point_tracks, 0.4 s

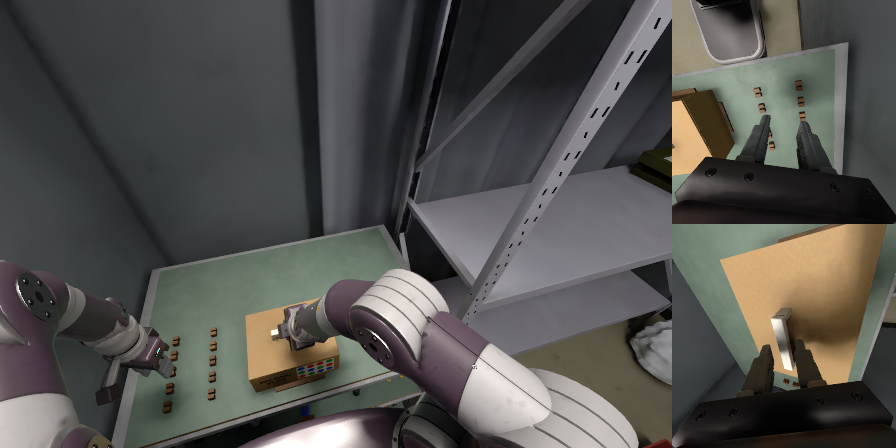R -119 274 747, -33 36 87, 24 93 -30, 31. L -403 329 644, 0 72 69, -100 -6 6, 38. Base. Camera 884, 0 -73 -69
0: (300.2, 325.2, 0.643)
1: (288.0, 317.8, 0.755)
2: (291.6, 337.8, 0.740)
10: (130.3, 346.0, 0.561)
11: (144.3, 367.4, 0.646)
12: (168.9, 369.6, 0.643)
base: (0.000, 0.000, 0.000)

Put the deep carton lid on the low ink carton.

0: (307.1, 310.3, 0.592)
1: (292.8, 304.6, 0.704)
2: (296.9, 325.9, 0.688)
10: (130.4, 346.3, 0.560)
11: (144.3, 367.6, 0.645)
12: (168.9, 369.8, 0.642)
